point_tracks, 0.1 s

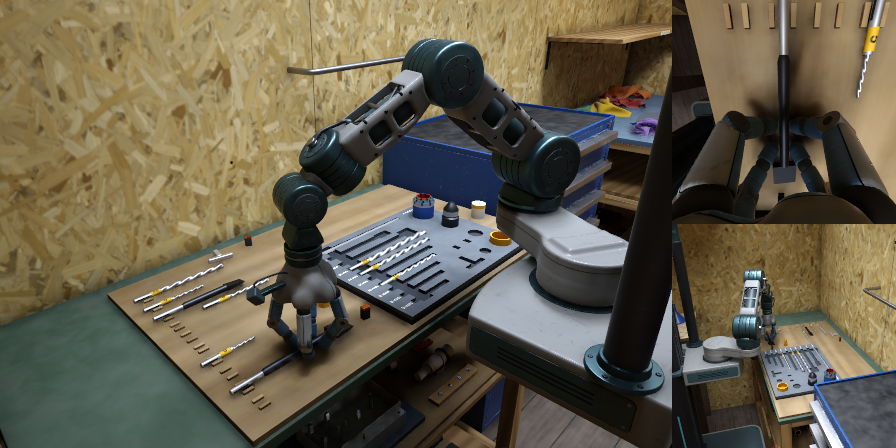R -46 200 854, 3 91 42, 4 -42 91, 29, tips 0 -24 157, 24 0 158, 0 24 157, -24 0 157. Base. Camera 567, -3 -91 -42
0: (304.2, 279.3, 0.803)
1: (307.1, 348.3, 0.832)
2: (309.6, 330.1, 0.876)
3: (0.000, -0.024, 0.157)
4: (0.024, 0.000, 0.158)
5: (0.000, 0.024, 0.157)
6: (-0.024, 0.000, 0.157)
base: (0.000, 0.000, 0.000)

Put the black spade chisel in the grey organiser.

0: (304.2, 279.2, 0.803)
1: (307.1, 347.3, 0.833)
2: (309.3, 330.8, 0.874)
3: (0.000, -0.020, 0.157)
4: (0.019, 0.000, 0.158)
5: (0.000, 0.020, 0.157)
6: (-0.019, 0.000, 0.157)
